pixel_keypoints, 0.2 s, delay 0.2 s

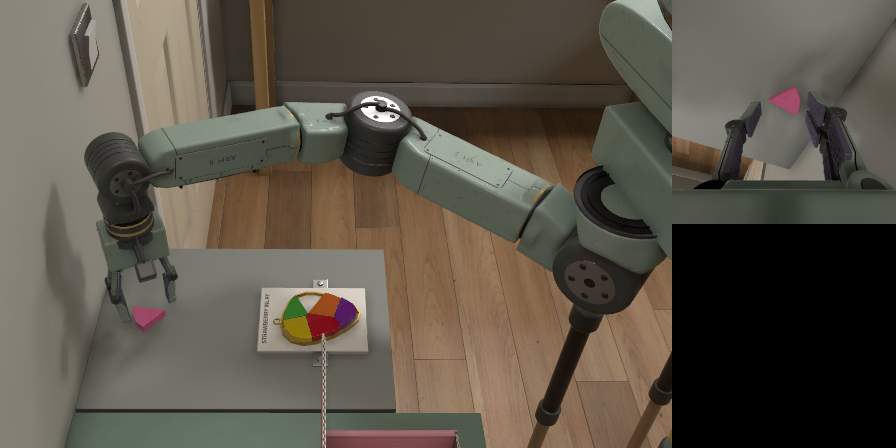R -279 108 1177, -2 73 69, -91 27 -30, 58. Base. Camera 942, 2 -73 -69

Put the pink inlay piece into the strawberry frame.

R299524503336599503284622503 B500500500
